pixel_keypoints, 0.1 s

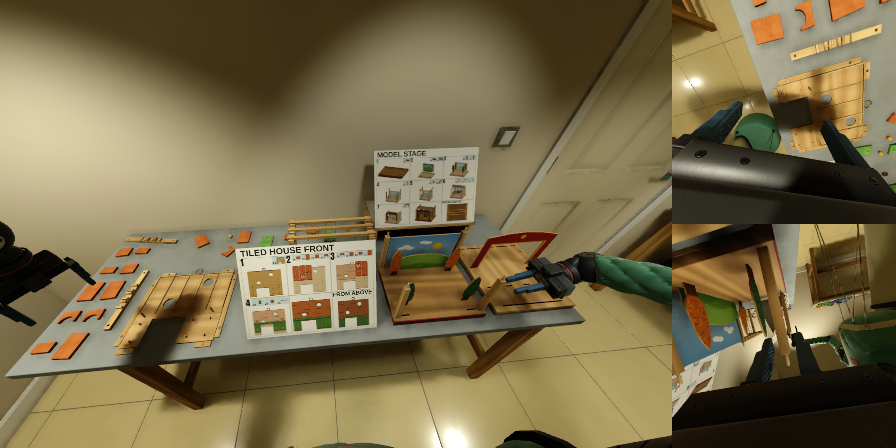R 543 185 681, -95 29 14, 9 65 -75, 29. L -686 188 559, 0 76 65, 41 -59 70, 110. Base. Camera 726, 0 -76 -65

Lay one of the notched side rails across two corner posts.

R728565453675574480690600466 L204563601268577584213637592 B500500500
